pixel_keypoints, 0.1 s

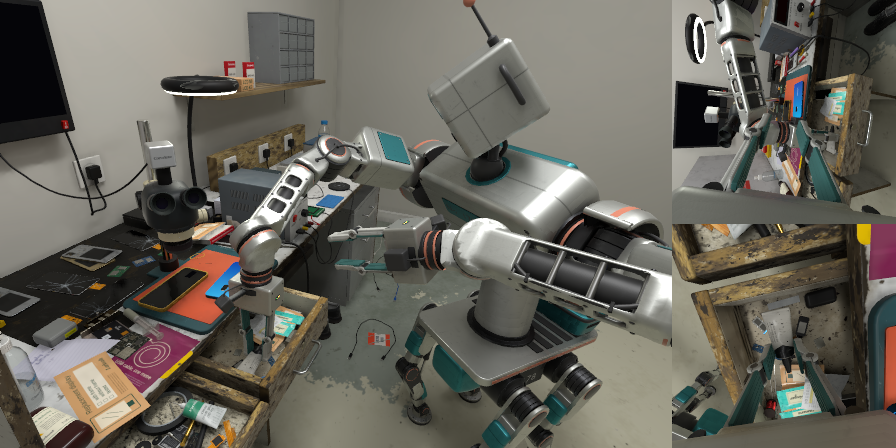R -174 278 820, -6 93 37, -94 -19 30, 33. L 12 52 712, -77 5 64, 24 95 22, 44. Camera 654, 3 -90 -43

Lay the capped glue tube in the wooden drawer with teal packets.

R421618501431690502412681500 L559538500
